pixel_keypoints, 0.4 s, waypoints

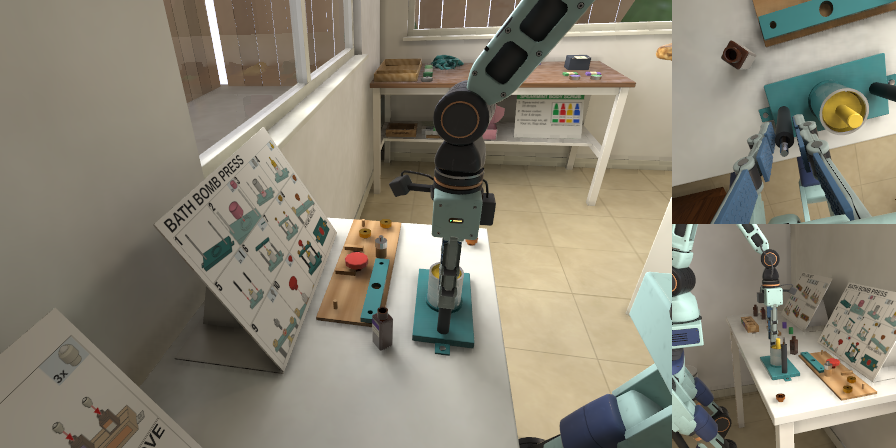R 175 102 659, 6 86 51, 22 -51 83, 26. Base. Camera 533, -5 -86 -50

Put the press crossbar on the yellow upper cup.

R617490493610605488610573499 B500500500
